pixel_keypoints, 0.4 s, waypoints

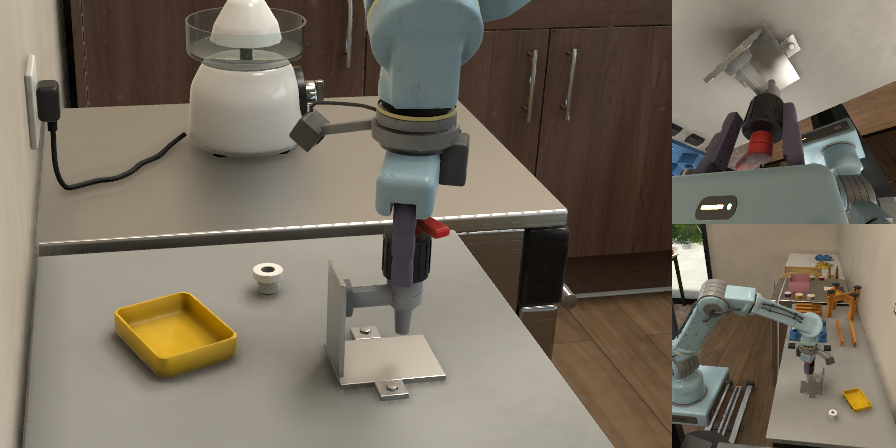R 61 15 930, -2 91 40, 16 -40 90, 50. Camera 495, 3 -91 -41

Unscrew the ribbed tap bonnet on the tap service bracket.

R584319503566547506586502500
